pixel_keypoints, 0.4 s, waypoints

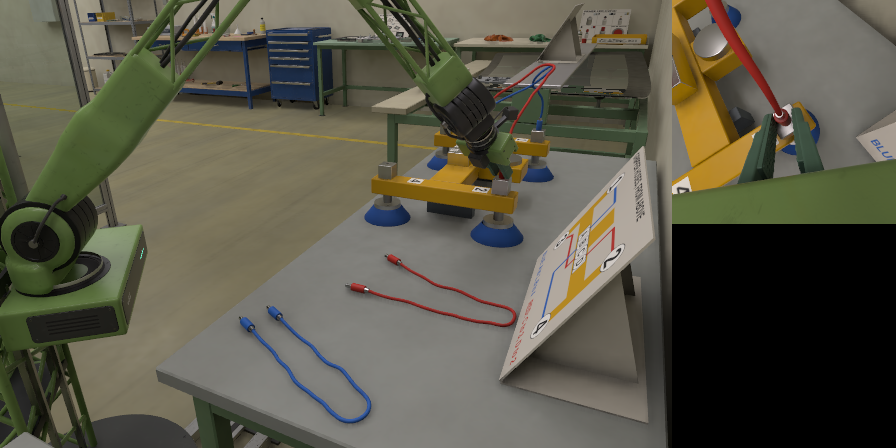R 375 -111 1161, 54 47 70, 65 29 -70, 21. Base. Camera 533, -4 -91 -40

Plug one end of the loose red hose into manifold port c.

R646377498655421500674428496 B500500500
